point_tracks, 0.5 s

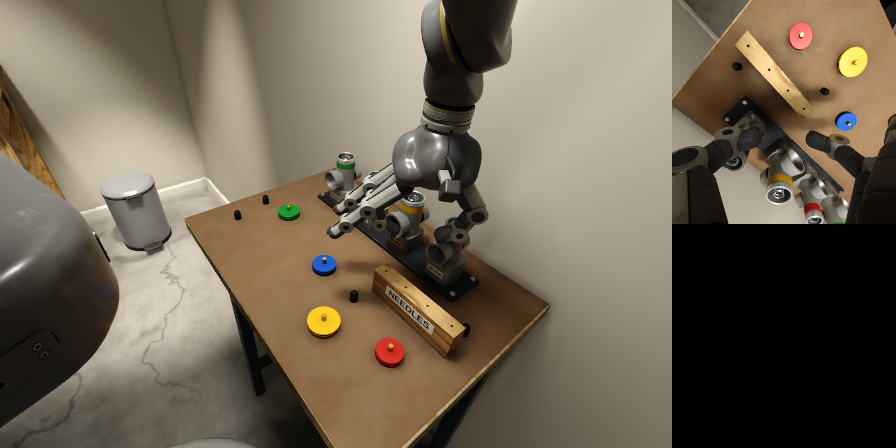R 126 17 521, -5 79 61, -99 -12 8, 52, tips 0 -38 161, 30 125 157, 0 36 163, -30 124 157. Camera 458, 3 -79 -61
0: (432.9, 165.0, 0.447)
1: (438.7, 236.5, 0.518)
2: (392.4, 230.9, 0.524)
3: (0.000, -0.038, 0.161)
4: (0.030, 0.125, 0.157)
5: (0.000, 0.036, 0.163)
6: (-0.030, 0.124, 0.157)

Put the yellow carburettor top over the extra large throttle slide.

0: (351.6, 220.4, 0.433)
1: (368.7, 286.1, 0.504)
2: (321.7, 279.7, 0.510)
3: (0.000, -0.039, 0.161)
5: (0.000, 0.037, 0.163)
6: (-0.030, 0.124, 0.158)
